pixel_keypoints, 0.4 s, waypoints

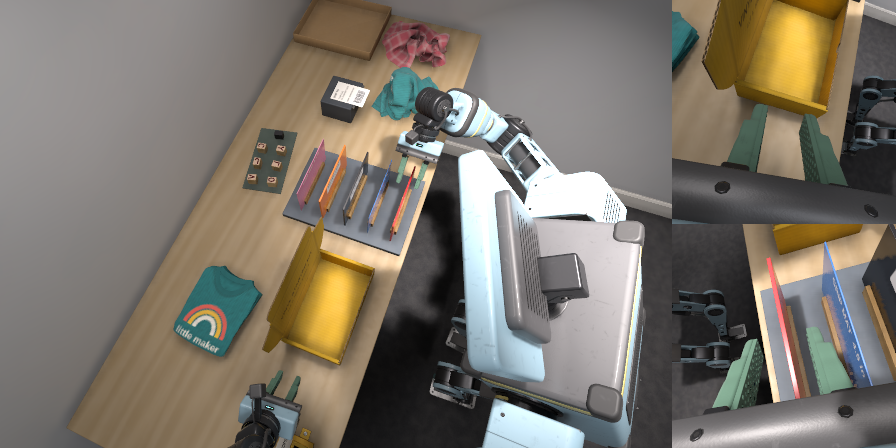R 196 -116 1078, -22 86 45, -92 -34 20, 40. L -105 339 863, 24 -31 92, 96 24 -17, 30. Base. Camera 1126, -5 -39 -92

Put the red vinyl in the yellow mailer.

R582371512580438515559428514 L429794500
